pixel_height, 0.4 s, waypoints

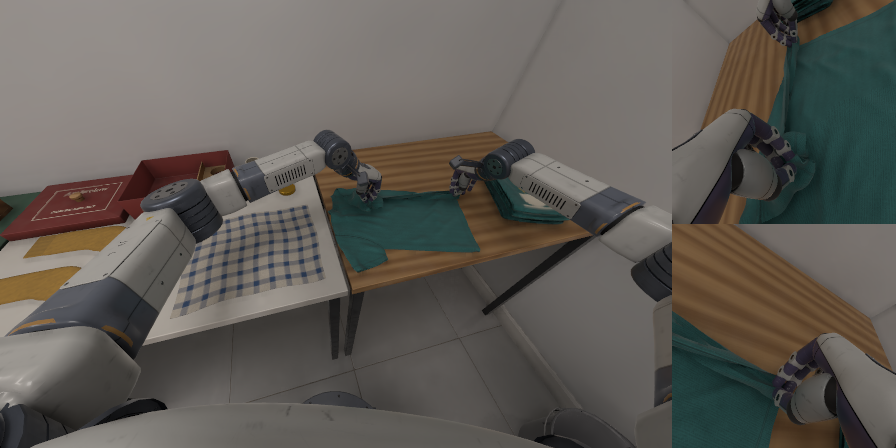R 387 472 562, 0 100 3, 8 -3 100, 0, tips 16 43 122, 21 57 125, 4 55 125, -13 51 122, -28 54 109. L 94 459 516, 3 100 2, -86 4 -51, 0, tips 17 -43 122, 22 -58 125, 4 -56 124, -12 -52 122, -28 -54 109. Base. Head 4 48. Camera 515, 0 74 67, 100 0 0

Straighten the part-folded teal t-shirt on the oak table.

R453197025500500500501t501510496i499490496m500498499r500500500l500499500 L362206032499511500500t500491496i499509497m500502499r500500500l500501500 B500500500
